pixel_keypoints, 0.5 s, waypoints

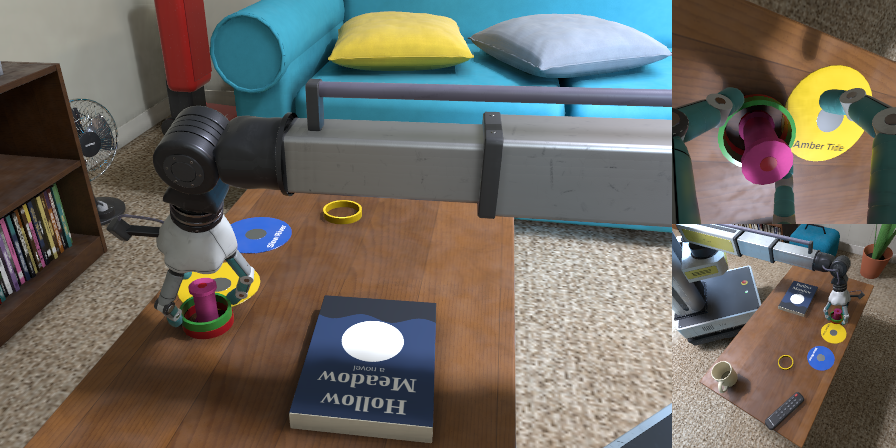R -184 92 797, -16 69 71, 46 -58 67, 72, tips 0 -45 147, 36 20 146, -39 23 147. Camera 497, -3 -87 -49

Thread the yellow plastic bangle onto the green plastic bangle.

R361511500336644492386563507t500493500i509506500m494503500
